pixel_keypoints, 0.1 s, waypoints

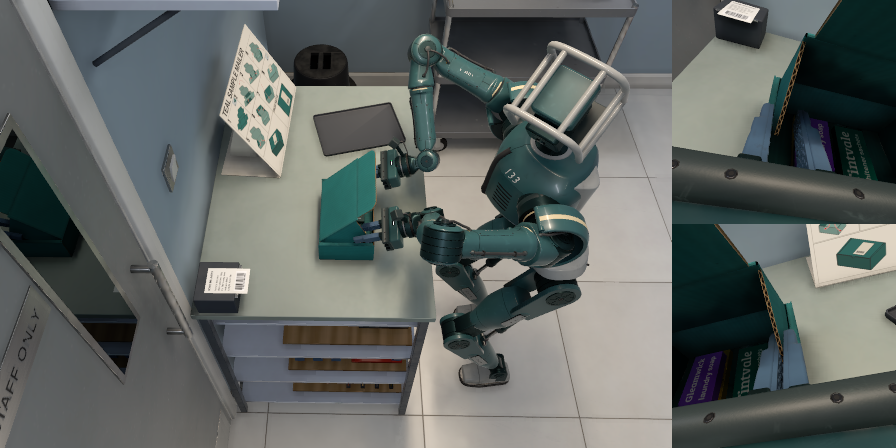R 67 -142 1727, -94 18 30, 3 -81 59, 2. L 61 29 1608, -93 18 31, 2 -83 56, 22. Base. Camera 1438, -1 -58 -82

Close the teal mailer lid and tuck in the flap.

R560414499522430502522425499 L576502498533505497534524497 B500500500
